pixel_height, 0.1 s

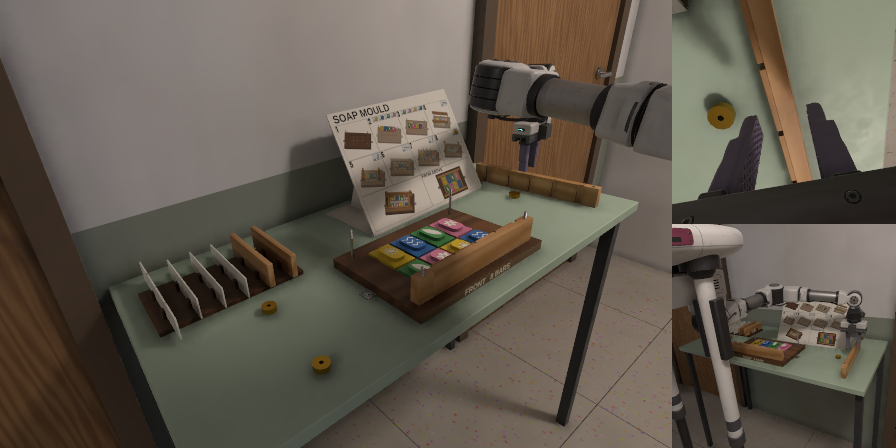R 494 371 1063, 1 100 0, 76 -1 65, 36. Base. Camera 445, -3 44 90, 100 7 0

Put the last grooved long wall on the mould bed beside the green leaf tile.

R526165068 B500500500
